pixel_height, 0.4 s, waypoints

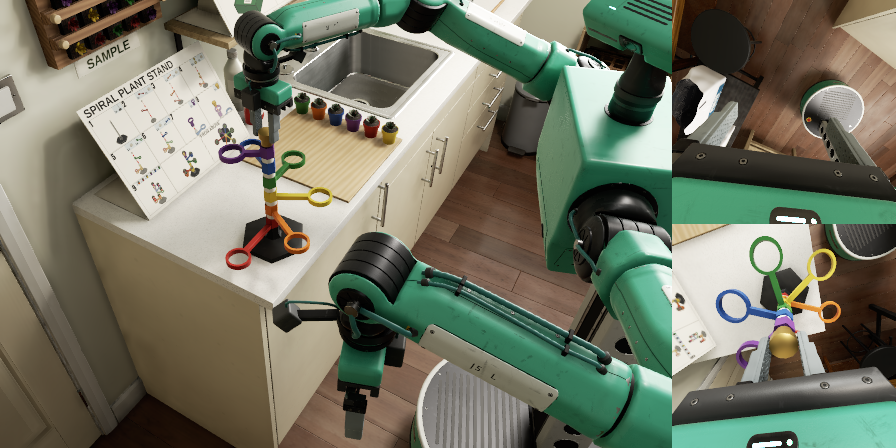R -126 671 975, 0 100 0, 81 0 -58, 33. L 48 645 384, 0 100 0, 18 0 98, 110. Base. Camera 979, 2 69 73, 100 -3 0

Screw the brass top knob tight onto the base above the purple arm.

R265132310500501500511 L361385335500500500500 B500500500
